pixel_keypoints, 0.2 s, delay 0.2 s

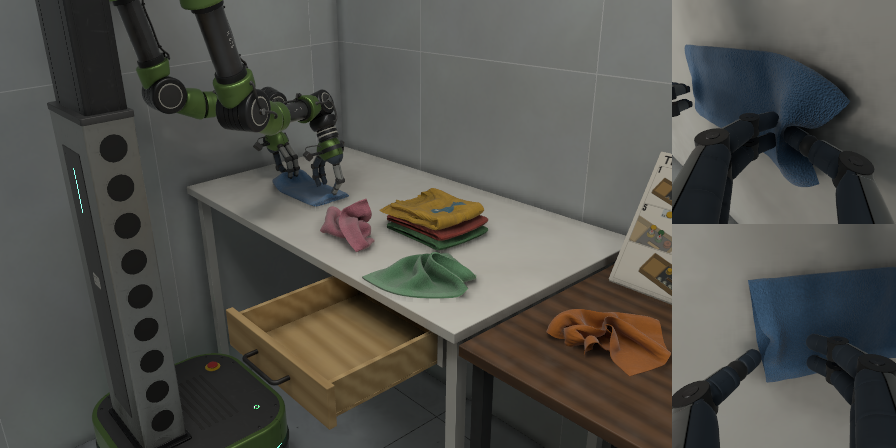R -24 -114 1972, -6 83 56, -61 -48 64, 44, tips 0 -31 145, 12 30 146, -12 30 146. L -144 -157 2124, 40 92 -5, -49 26 83, 3, tips 0 8 141, 12 -13 146, -12 -13 146. Base. Camera 1479, -5 -92 -38

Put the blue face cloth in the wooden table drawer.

R488392515496455506482444511t500500500i500500500m500500500 L439373502453425498455423502t500486493i500517492m500516493 B500500500
